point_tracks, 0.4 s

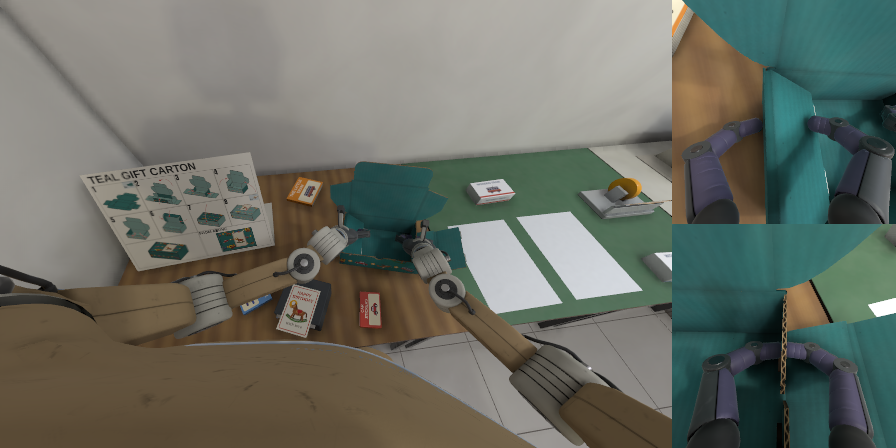R 256 43 754, 13 -24 96, 98 14 -10, 0, tips 0 -8 128, 0 6 130. L 47 20 737, 29 -12 95, 96 4 -29, 48, tips 0 34 132, 0 -31 132. Base. Head 14 55. Camera 658, 0 -57 -82
0: (419.1, 248.1, 0.638)
1: (407.9, 235.3, 0.755)
2: (414.0, 236.2, 0.753)
3: (0.000, -0.008, 0.128)
4: (0.000, 0.006, 0.130)
10: (339.3, 235.6, 0.623)
11: (359.6, 229.7, 0.727)
12: (339.4, 228.7, 0.747)
13: (0.000, 0.034, 0.132)
14: (0.000, -0.031, 0.132)
base: (0.000, 0.000, 0.000)
head: (0.245, 0.959)

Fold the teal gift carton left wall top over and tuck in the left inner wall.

0: (418.2, 250.6, 0.645)
1: (407.4, 237.2, 0.761)
2: (413.4, 238.1, 0.759)
3: (0.000, 0.004, 0.120)
4: (0.000, -0.016, 0.114)
10: (343.0, 238.5, 0.630)
11: (355.4, 231.9, 0.744)
12: (338.3, 229.5, 0.751)
13: (0.000, 0.027, 0.129)
14: (0.000, -0.025, 0.129)
